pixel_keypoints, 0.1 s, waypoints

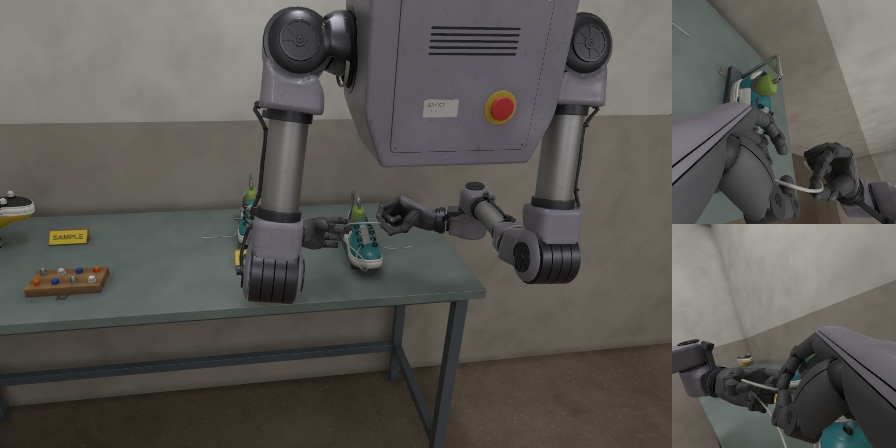R 103 4 1200, -87 47 -11, -46 -73 50, 0, tips 16 38 109, 21 50 110, 5 45 65, -12 42 57, -28 40 52. L 42 8 1198, 100 5 -5, -5 8 -100, 13, tips 15 -27 108, 23 -66 109, 5 -44 74, -11 -40 66, -27 -37 59. Base. Camera 1496, 3 -90 -43

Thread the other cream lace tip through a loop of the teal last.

R584461493543502506538488506t500505498i500495497m500500500r500500500l500499501 L467504500516509504516507498t500500500i499500500m500500499r500500499l500500500 B500500500
